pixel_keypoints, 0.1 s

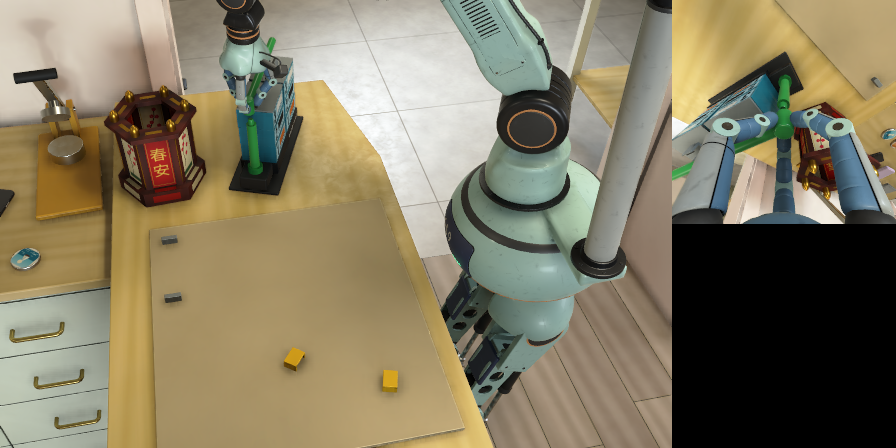R -172 -239 1419, -3 66 75, -93 25 -27, 17, tips 0 -16 145, 15 8 145, -14 8 146. Base. Camera 1046, 1 -71 -70

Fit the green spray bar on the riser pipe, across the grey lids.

R413241503420317500409319503t500511494i486493493m514492491 B500500500
